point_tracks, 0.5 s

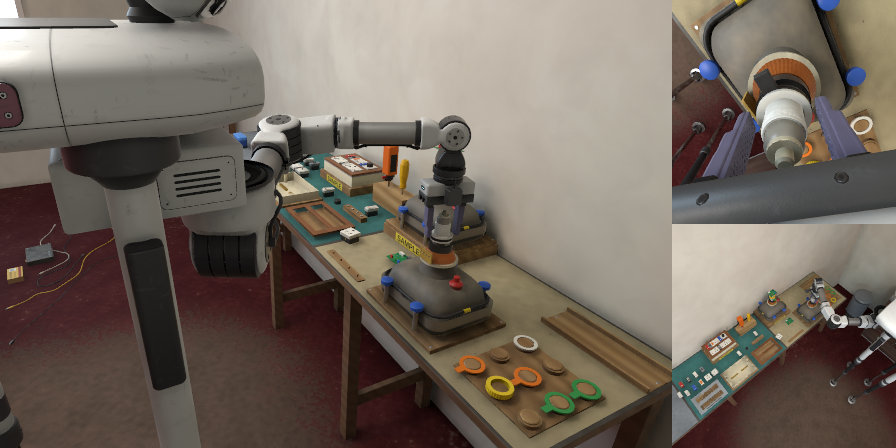R 242 14 1086, -1 91 41, 98 -7 19, 57. Base. Camera 1470, 2 -90 -43
0: (446.9, 179.3, 1.036)
1: (425.2, 230.5, 1.078)
2: (456.8, 227.9, 1.093)
base: (0.000, 0.000, 0.000)

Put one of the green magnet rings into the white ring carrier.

0: (458.1, 169.6, 0.997)
1: (433.7, 222.7, 1.041)
2: (469.2, 220.7, 1.053)
